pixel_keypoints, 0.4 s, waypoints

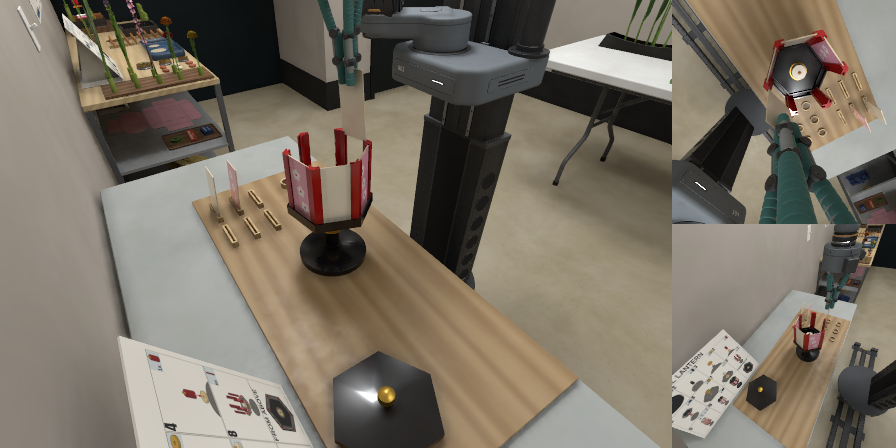R 22 -257 649, 10 80 59, -75 45 -49, 6. Base. Camera 594, -3 -77 -63

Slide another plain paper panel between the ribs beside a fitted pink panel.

R515235557520336556512342561
